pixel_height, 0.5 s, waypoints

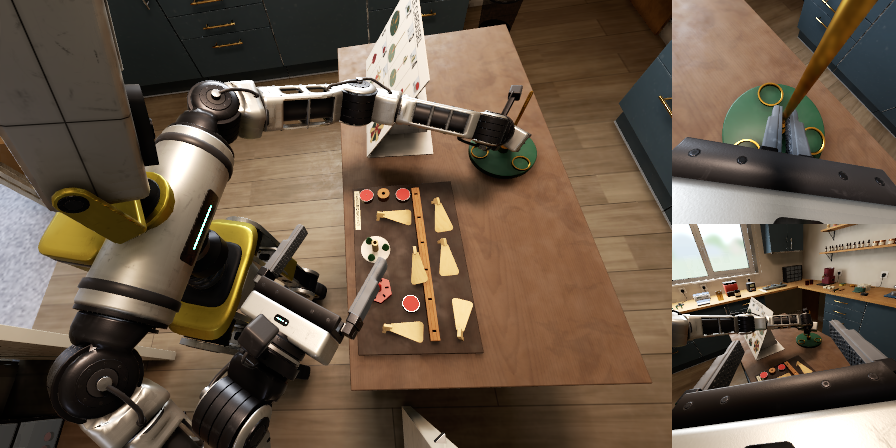R -52 381 151, 50 7 86, 86 -14 -49, 110. L 361 709 586, 54 68 49, 67 0 -74, 6. Base. Camera 793, -12 89 44, 99 14 0

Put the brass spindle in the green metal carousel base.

R335250412 L507138059500500500494 B500500500
